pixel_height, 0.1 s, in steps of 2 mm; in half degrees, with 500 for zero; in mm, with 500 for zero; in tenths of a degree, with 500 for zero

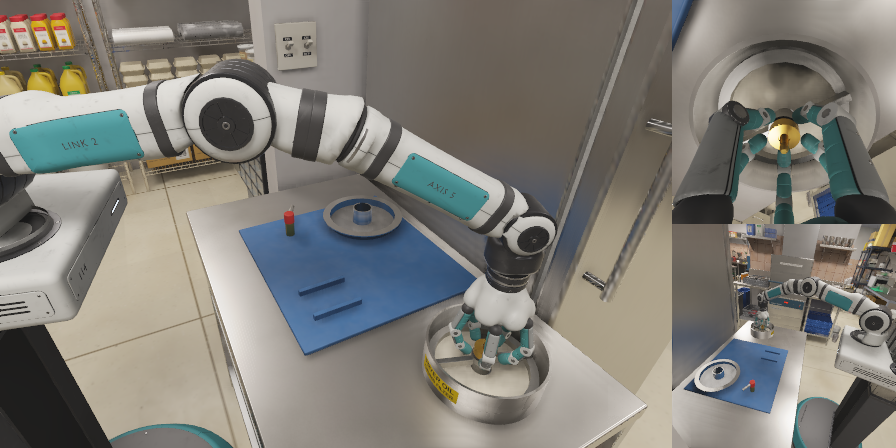R 255 552 468, 0 100 0, 26 0 -97, 44, tips 0 -30 147, 29 -9 147, 18 24 147, -18 24 147, -29 -9 147. Base. Camera 1435, 0 54 84, 100 0 0

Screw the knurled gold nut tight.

R485346442500449500499i500500500m499500500r500500500l500500500 B500500500
